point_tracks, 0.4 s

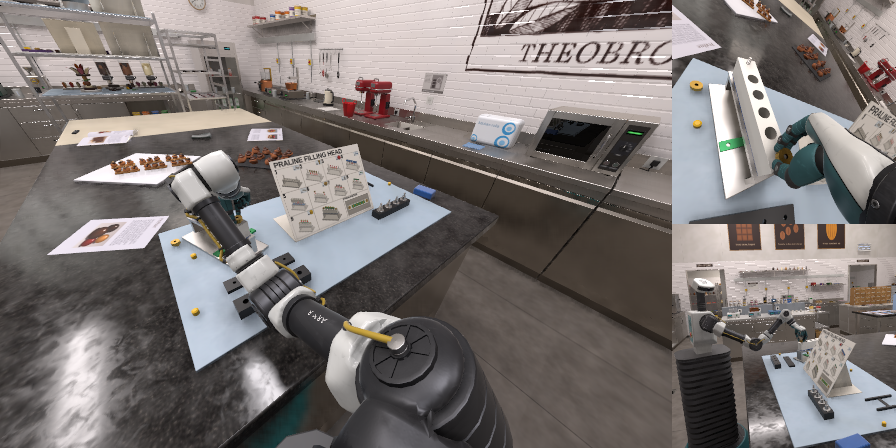R -309 -17 684, -5 81 58, -25 -58 78, 15, tips 17 33 123, 24 57 125, 7 67 127, -10 40 59, -21 40 54. Base. Head -58 34. Camera 563, 3 -81 -58
0: (224.6, 181.3, 0.614)
1: (233.3, 220.6, 0.670)
2: (234.4, 214.3, 0.697)
3: (0.017, 0.033, 0.123)
4: (0.024, 0.057, 0.125)
5: (0.007, 0.067, 0.127)
6: (-0.010, 0.040, 0.059)
7: (-0.021, 0.040, 0.054)
base: (0.000, 0.000, 0.000)
head: (-1.016, 0.599)

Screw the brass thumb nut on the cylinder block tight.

0: (225.6, 181.6, 0.614)
1: (232.7, 219.3, 0.677)
2: (238.3, 216.2, 0.691)
3: (0.016, 0.047, 0.118)
4: (0.022, 0.047, 0.121)
5: (0.005, 0.050, 0.120)
6: (-0.010, 0.042, 0.056)
7: (-0.021, 0.041, 0.052)
